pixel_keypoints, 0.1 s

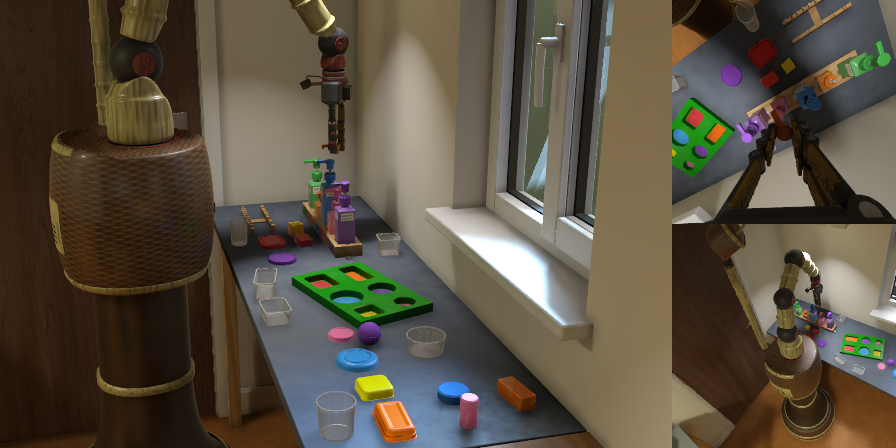R -3 -218 2471, 2 95 30, 23 -29 93, 23. Camera 1633, 0 -95 -32

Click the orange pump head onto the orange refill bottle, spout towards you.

R491312526491377528494373524
